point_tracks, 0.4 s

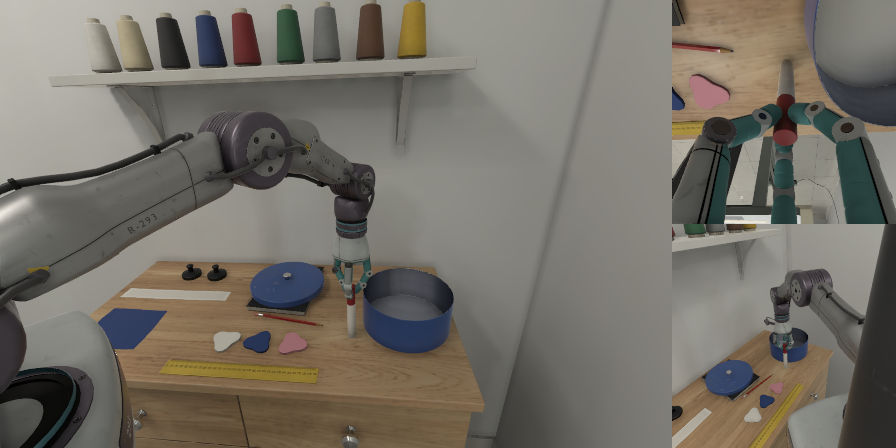R 30 135 637, 1 93 36, 76 23 -61, 10, tips 0 -9 122, 9 5 121, -13 8 122. Camera 494, -3 -92 -39
0: (350.4, 234.9, 0.594)
1: (344.0, 285.7, 0.646)
2: (355.4, 290.9, 0.627)
3: (0.000, -0.009, 0.122)
4: (0.009, 0.005, 0.121)
5: (-0.013, 0.008, 0.122)

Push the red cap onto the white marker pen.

0: (351.1, 229.1, 0.590)
1: (341.8, 279.6, 0.646)
2: (358.7, 287.0, 0.619)
3: (-0.001, 0.012, 0.109)
4: (-0.017, -0.007, 0.102)
5: (0.016, -0.011, 0.098)
